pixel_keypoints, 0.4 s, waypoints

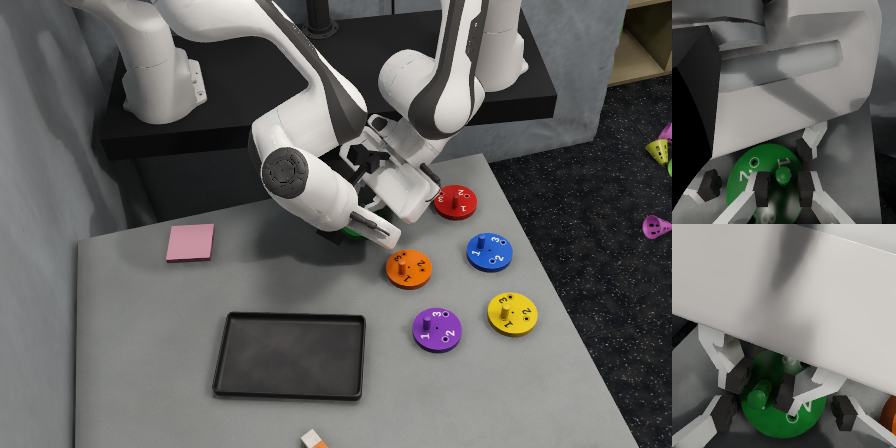R 35 -5 1232, 37 24 90, 79 42 -44, 80. L 40 -36 1242, -67 73 16, -54 -62 58, 23. Camera 956, -7 -65 -76

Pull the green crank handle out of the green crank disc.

R494469504497478504544515504 L567395501513460501527483501
